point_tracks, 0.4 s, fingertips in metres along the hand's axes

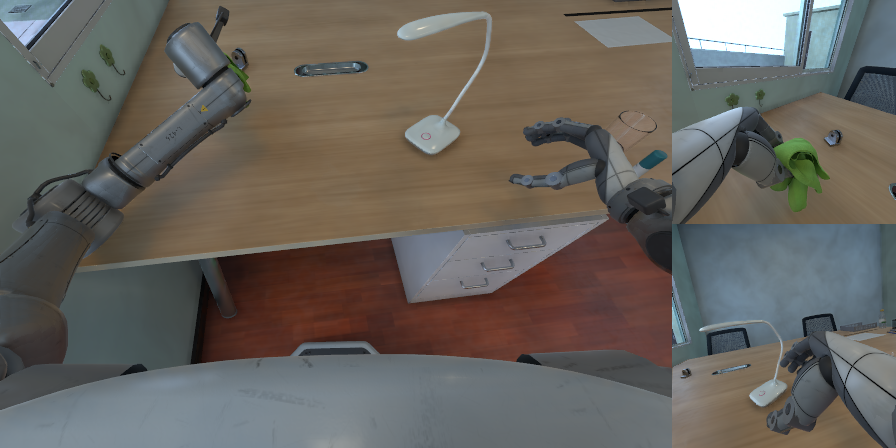R 332 -120 478, -60 -17 79, 40 -91 11, 70, tips 12 8 134, 25 94 136, 6 94 135, -12 95 131. L -289 -369 671, 19 -15 97, 92 37 -13, 2, tips 16 -38 135, 26 -56 136, 9 -57 138, -11 -52 132. Camera 527, 0 -52 -85
0: (623.0, 152.0, 0.384)
1: (516.7, 177.3, 0.473)
2: (533.7, 131.8, 0.483)
3 thumb: (0.012, 0.008, 0.134)
4 index: (0.025, 0.094, 0.136)
5 middle: (0.006, 0.094, 0.135)
6 ring: (-0.012, 0.095, 0.131)
10: (180.6, 49.2, 0.555)
11: (220.8, 73.5, 0.670)
12: (212.9, 70.8, 0.673)
13 thumb: (0.016, -0.038, 0.135)
14 index: (0.026, -0.056, 0.136)
15 middle: (0.009, -0.057, 0.138)
16 ring: (-0.011, -0.052, 0.132)

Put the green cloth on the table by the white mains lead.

0: (623.1, 152.0, 0.384)
1: (516.8, 177.4, 0.473)
2: (533.7, 131.8, 0.483)
3 thumb: (0.012, 0.007, 0.134)
6 ring: (-0.012, 0.096, 0.131)
10: (164.4, 57.4, 0.585)
11: (195.8, 71.3, 0.700)
12: (187.8, 69.9, 0.699)
13 thumb: (0.022, -0.082, 0.111)
14 index: (0.018, -0.028, 0.122)
15 middle: (0.005, -0.039, 0.128)
